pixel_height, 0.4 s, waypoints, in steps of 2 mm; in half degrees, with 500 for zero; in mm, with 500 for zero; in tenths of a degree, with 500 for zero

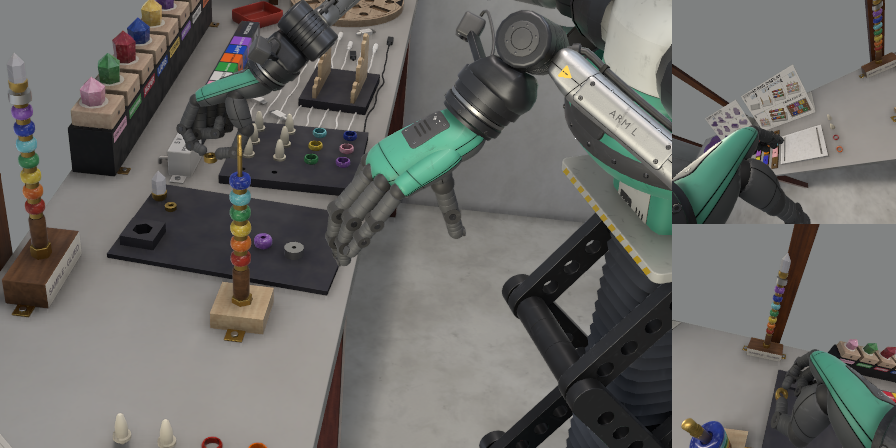R -145 747 1294, -14 94 -32, -92 -1 38, 5, tips 18 32 107, 19 59 109, 7 45 66, -10 42 59, -21 41 53. L 79 576 868, 0 100 0, 97 0 23, 96, tips 15 12 123, 21 -106 124, 4 -106 125, -13 -107 122, -28 -104 102. Base. Camera 1751, 2 55 84, 100 -4 0

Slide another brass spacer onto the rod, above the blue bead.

R230124539501443500496t500502498i501496498m500500500r500500499l500500500 L397233587 B500500500
